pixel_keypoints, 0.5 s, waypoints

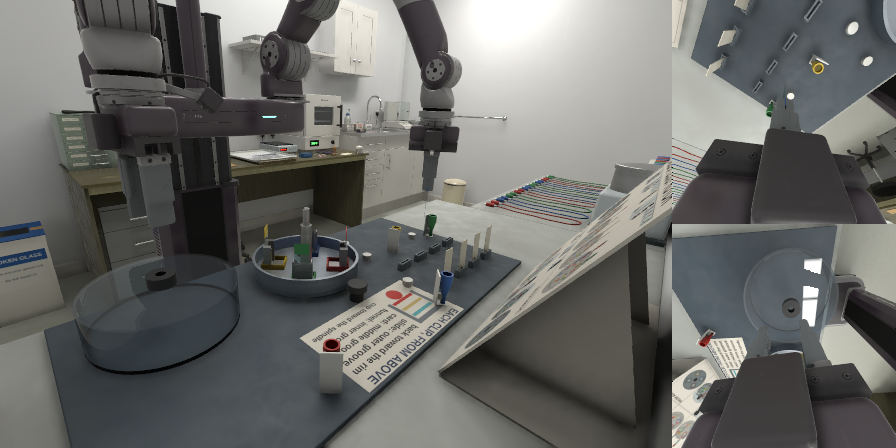R -230 -16 403, -3 94 34, -79 -23 57, 43. L 201 -87 709, -2 94 34, -96 -11 26, 0. Base. Camera 1129, 3 -94 -34

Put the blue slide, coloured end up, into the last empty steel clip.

R298326499327487499304471499 L531351451524441441530439467 B500500500
